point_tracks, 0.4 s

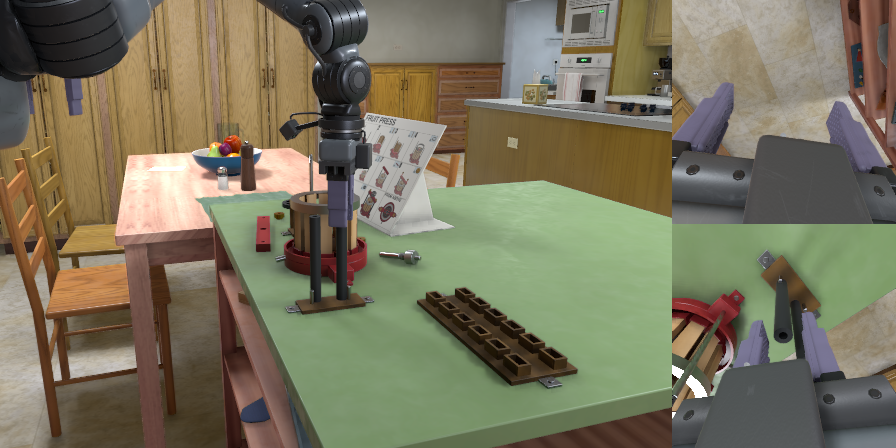R 8 -13 918, 0 97 26, -21 25 -94, 35. L -545 -221 1113, 0 96 27, 98 5 -19, 94. Base. Camera 380, 0 -96 -27
0: (340.4, 138.3, 0.887)
1: (343.4, 210.7, 0.944)
2: (336.3, 219.0, 0.892)
10: (41.3, 41.7, 1.081)
11: (76.6, 107.8, 1.102)
12: (23.8, 107.0, 1.124)
base: (0.000, 0.000, 0.000)

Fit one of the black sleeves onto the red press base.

0: (340.8, 147.6, 0.891)
1: (343.9, 219.0, 0.948)
2: (336.9, 227.9, 0.895)
10: (41.4, 41.6, 1.081)
11: (76.6, 107.6, 1.102)
12: (23.9, 106.9, 1.124)
